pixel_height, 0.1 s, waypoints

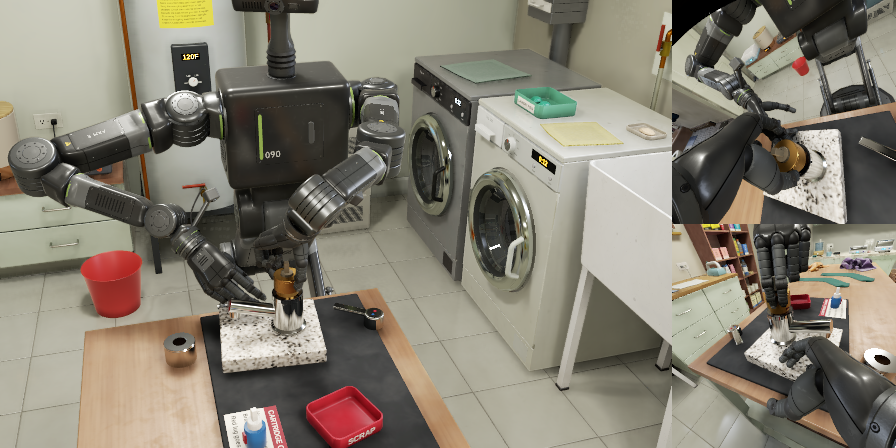R -167 792 1209, 64 74 21, 35 -4 -93, 58, tips 15 11 124, 24 83 126, 6 84 125, -10 40 66, -21 39 60. L -89 700 1111, 0 100 0, 67 0 -74, 43, tips 15 -17 124, 24 -75 125, 6 -75 125, -10 -40 65, -21 -39 59. Base. Camera 850, 0 47 88, 100 0 0

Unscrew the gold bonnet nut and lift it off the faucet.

R251293048504502502502t500500500i500500500m495503501r500500501l501500500 L286276149500482500484t502477495i498512497m500511497r500500498l500500498 B500499500
